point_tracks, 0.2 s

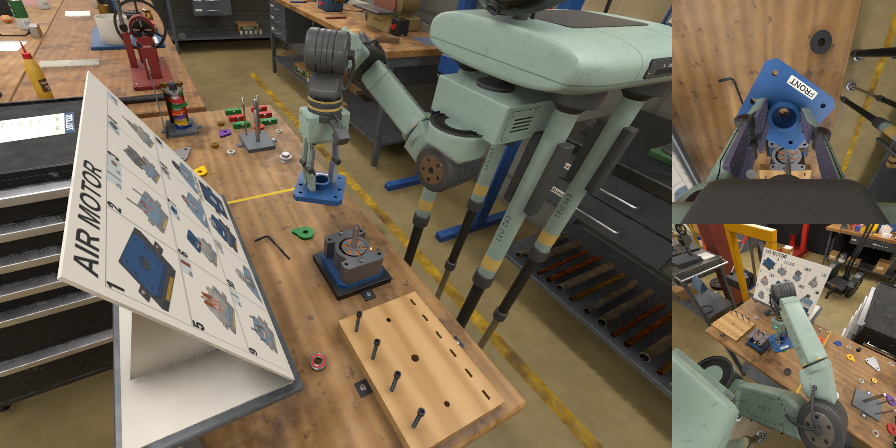R -32 -101 735, -7 76 64, 89 -24 38, 41. Base. Camera 524, 7 -77 -64
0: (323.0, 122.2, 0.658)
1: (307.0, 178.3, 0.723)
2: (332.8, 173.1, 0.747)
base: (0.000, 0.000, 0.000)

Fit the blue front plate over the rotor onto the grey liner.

0: (339.2, 122.4, 0.624)
1: (322.1, 179.0, 0.696)
2: (346.9, 178.7, 0.703)
